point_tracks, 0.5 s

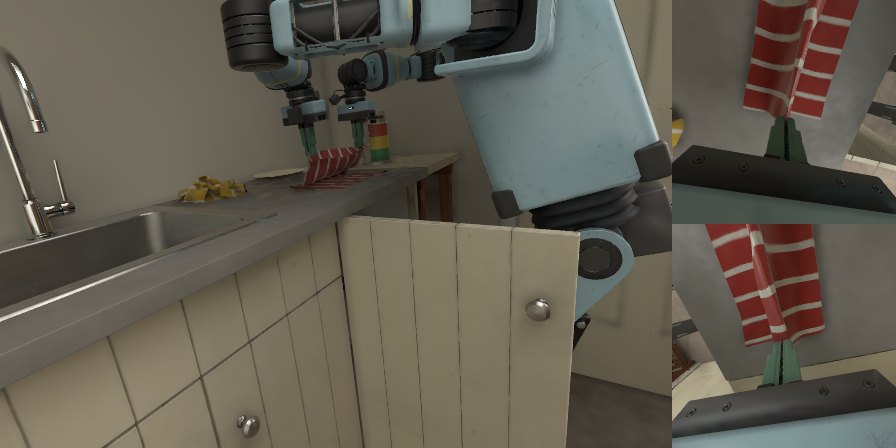R 73 -255 1105, 11 97 23, -81 -5 59, 1. L -66 -191 919, 17 93 33, 81 6 -58, 2. Base. Camera 1064, -12 -96 -26
0: (354.4, 102.5, 1.077)
1: (361.0, 141.9, 1.099)
2: (355.2, 142.5, 1.111)
10: (300.8, 102.8, 0.879)
11: (313.3, 150.1, 0.912)
12: (306.7, 150.7, 0.925)
base: (0.000, 0.000, 0.000)

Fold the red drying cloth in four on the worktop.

0: (363.4, 109.9, 1.068)
1: (369.7, 149.6, 1.089)
2: (364.2, 150.1, 1.101)
10: (311.0, 112.0, 0.870)
11: (323.1, 159.5, 0.903)
12: (317.0, 159.9, 0.915)
